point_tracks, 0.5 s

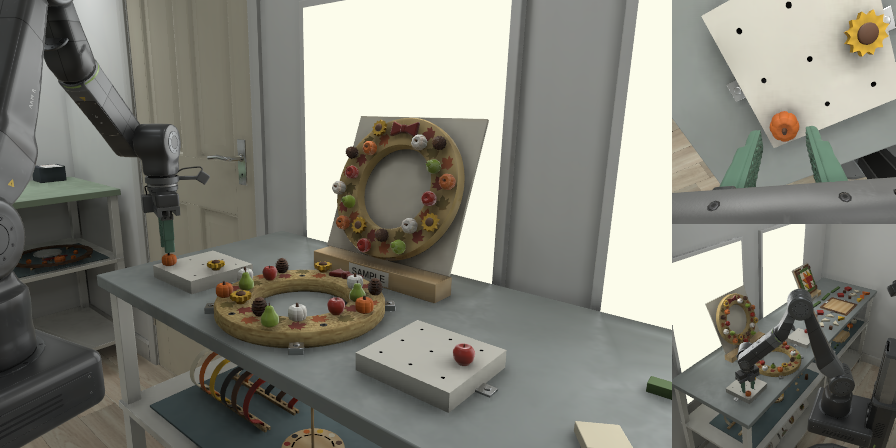R -372 45 1141, 1 97 23, 45 21 -87, 40. Base. Camera 384, 0 -97 -23
0: (162.1, 189.5, 1.113)
1: (164.3, 240.0, 1.167)
2: (168.9, 246.5, 1.114)
base: (0.000, 0.000, 0.000)

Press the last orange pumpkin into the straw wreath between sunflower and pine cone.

0: (163.5, 202.8, 1.119)
1: (165.6, 252.4, 1.173)
2: (170.4, 259.5, 1.121)
